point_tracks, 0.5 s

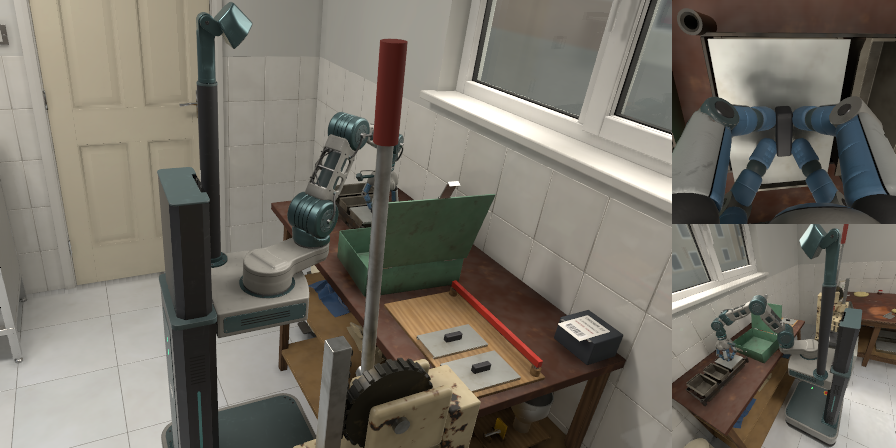R 153 -61 1943, -12 83 54, 38 -47 80, 28, tips 0 -23 157, 24 0 157, 0 23 157, -23 0 157. Base. Camera 915, 8 -89 -45
0: (382.5, 177.4, 1.878)
1: (374.8, 209.3, 1.924)
2: (379.0, 203.5, 1.962)
3: (0.000, -0.023, 0.157)
4: (0.024, 0.000, 0.157)
5: (0.000, 0.023, 0.157)
6: (-0.023, 0.000, 0.157)
base: (0.000, 0.000, 0.000)

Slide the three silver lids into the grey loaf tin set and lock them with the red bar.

0: (382.5, 163.8, 1.814)
1: (373.9, 199.1, 1.846)
2: (380.5, 190.5, 1.907)
3: (0.000, -0.037, 0.157)
4: (0.038, 0.000, 0.157)
5: (0.000, 0.037, 0.157)
6: (-0.037, 0.000, 0.157)
base: (0.000, 0.000, -0.001)
